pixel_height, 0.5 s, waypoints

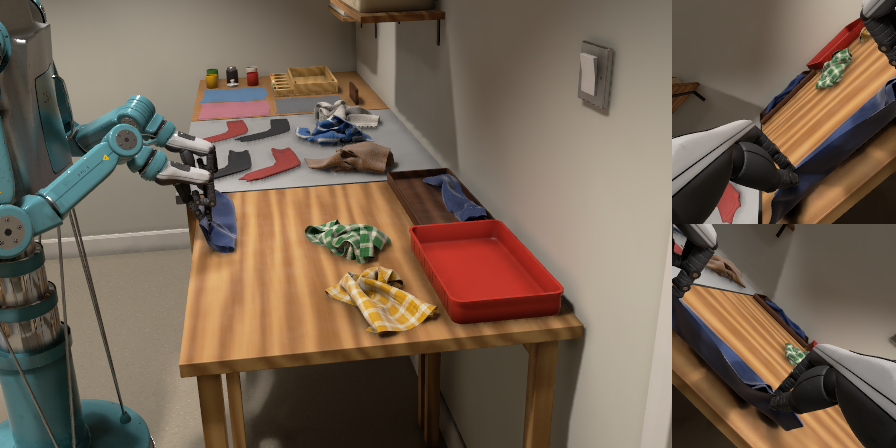R -288 540 1440, 21 98 4, 96 -21 18, 0, tips 14 40 126, 16 53 126, 7 45 63. L -314 540 1649, 21 98 3, -97 21 -13, 0, tips 16 -39 126, 18 -52 126, 6 -45 63. Base. Camera 603, -1 37 93, 100 3 0

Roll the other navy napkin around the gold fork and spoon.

R206215063499501505500t501515495i502485494m500499501 L209183063500500505500t500485495i501513495m500500500
